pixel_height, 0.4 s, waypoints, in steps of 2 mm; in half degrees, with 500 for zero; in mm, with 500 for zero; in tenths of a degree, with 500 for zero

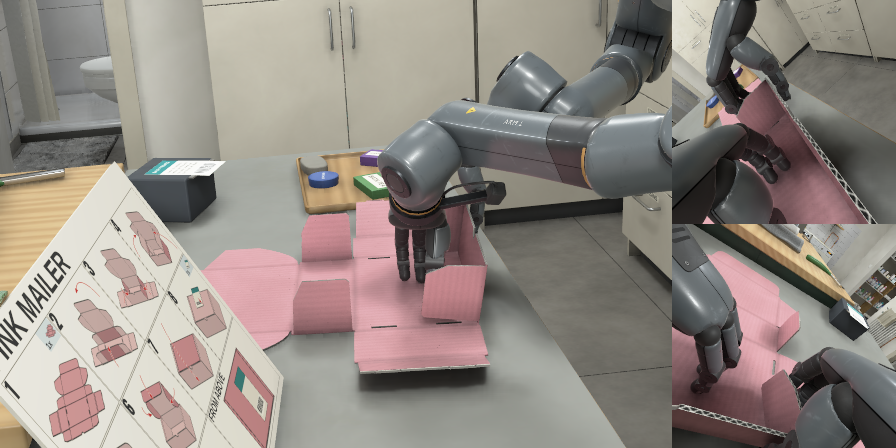R 125 493 1298, -1 100 -1, -95 0 33, 39, tips 16 18 123, 26 76 125, 6 71 124, -15 70 121. L 85 523 1171, -1 100 0, -3 0 -100, 62, tips 17 -7 124, 27 -88 125, 6 -84 124, -16 -85 121. Base. Camera 1321, -2 35 94, 100 7 0

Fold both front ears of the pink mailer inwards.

R453228414500476499498t500499500i500500500m500494500r500492500 L431294392499500499472t501482499i499512500m500504500r500500500 B500500500
